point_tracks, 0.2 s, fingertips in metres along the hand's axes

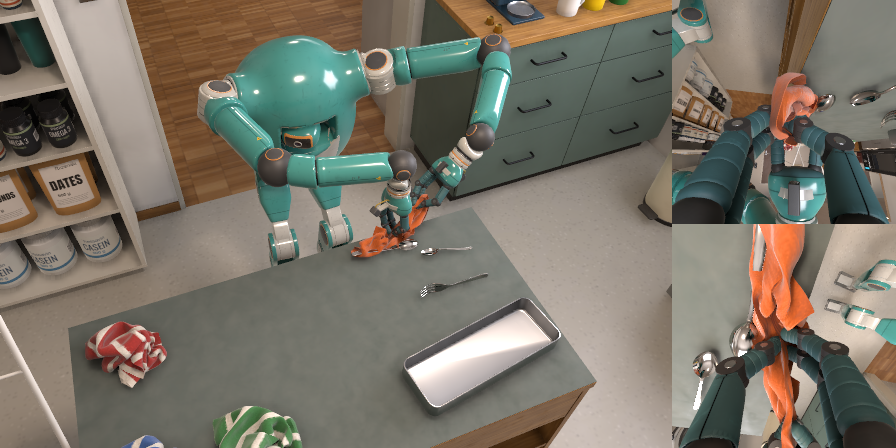R 153 13 1592, -1 64 76, -63 -60 50, 0, tips 0 -9 147, 12 4 147, -12 4 147. L 223 -58 1606, -63 70 34, 45 68 -58, 0, tips 0 7 145, 12 -1 147, -12 -1 147. Base. Camera 2101, -1 -66 -76
0: (396.3, 197.3, 1.500)
1: (394.9, 230.0, 1.587)
2: (389.8, 225.4, 1.597)
3 thumb: (0.000, -0.009, 0.147)
4 index: (0.012, 0.004, 0.147)
5 middle: (-0.012, 0.004, 0.147)
10: (448.4, 168.9, 1.566)
11: (419.5, 204.0, 1.601)
12: (415.6, 199.1, 1.612)
13 thumb: (0.000, 0.007, 0.145)
14 index: (0.012, -0.001, 0.147)
15 middle: (-0.012, -0.001, 0.147)
base: (0.000, 0.000, 0.000)

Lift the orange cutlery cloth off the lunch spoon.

0: (401.3, 190.6, 1.507)
1: (400.7, 222.9, 1.595)
2: (395.6, 218.6, 1.605)
3 thumb: (0.000, 0.028, 0.121)
4 index: (0.012, -0.023, 0.130)
5 middle: (-0.012, -0.020, 0.132)
10: (452.7, 164.8, 1.573)
11: (423.9, 199.7, 1.608)
12: (420.0, 194.8, 1.619)
13 thumb: (0.000, -0.023, 0.124)
14 index: (0.012, 0.024, 0.130)
15 middle: (-0.012, 0.025, 0.130)
